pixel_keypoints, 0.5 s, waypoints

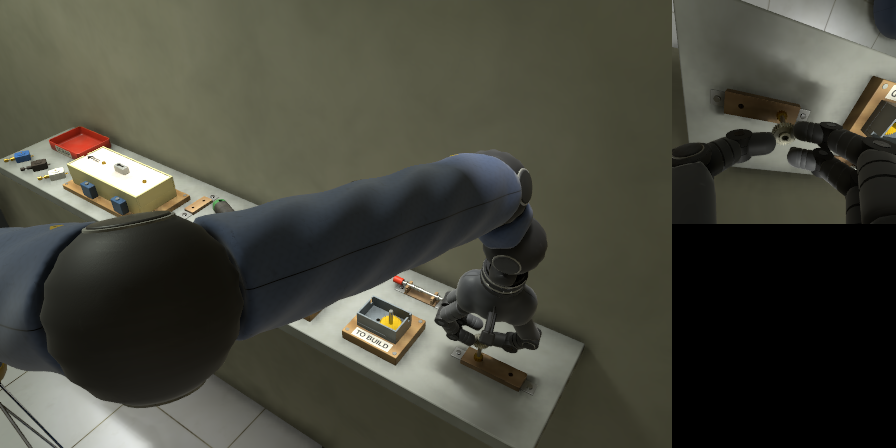R 236 183 909, 6 60 79, -91 -29 29, 14, tips 0 -20 159, 15 19 161, -15 15 159. Base. Camera 758, -4 -80 -60

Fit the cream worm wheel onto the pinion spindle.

R654622509650679510637673506t500502498i500495498m500500500 B500500500
